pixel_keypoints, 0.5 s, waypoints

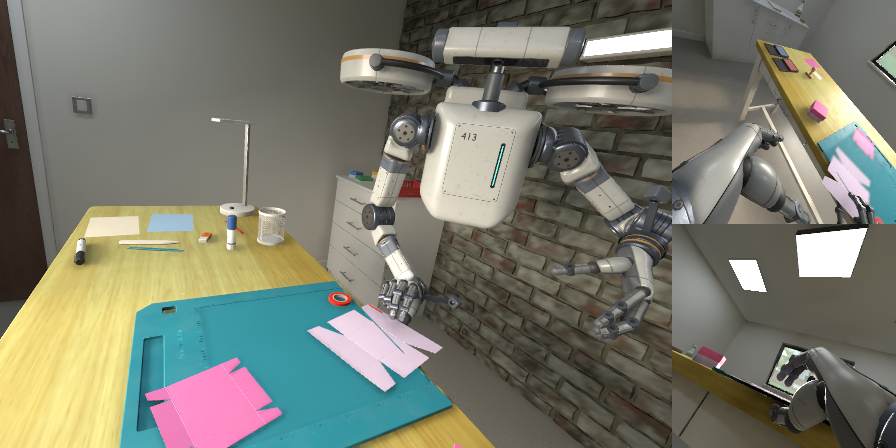R 124 195 640, -42 53 -74, -13 -84 -53, 34, tips 15 22 124, 24 71 125, 6 71 125, -10 40 66, -22 39 60. L 412 121 550, -92 33 20, -5 -60 80, 96, tips 15 12 123, 21 -106 124, 4 -106 125, -13 -107 122, -28 -104 102. Camera 1272, 12 -95 -29

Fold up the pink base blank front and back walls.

R575585496561656490561634498t500504500i500497500m500495500r499500500l500500501 L818573500
